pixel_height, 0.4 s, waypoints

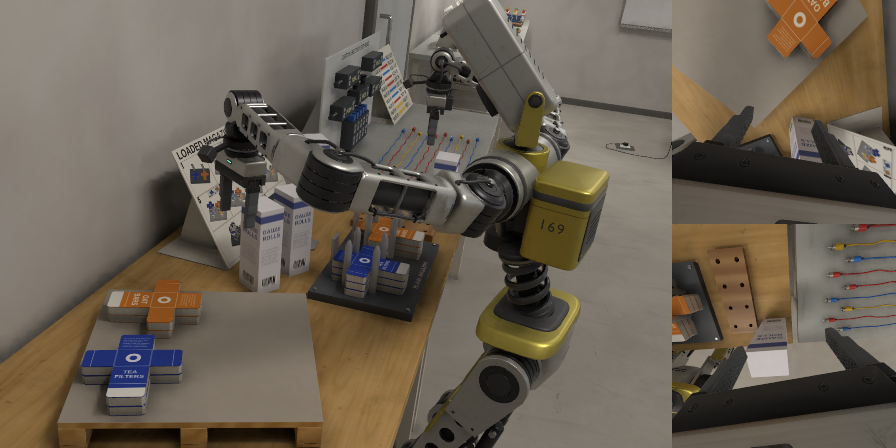R 315 528 1863, 0 100 0, 14 0 99, 110. L -145 534 1222, -3 100 -3, -61 0 80, 82. Base. Camera 771, 4 40 91, 100 -9 0

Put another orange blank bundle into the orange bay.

R430134243 L198255179502556496500 B500500500
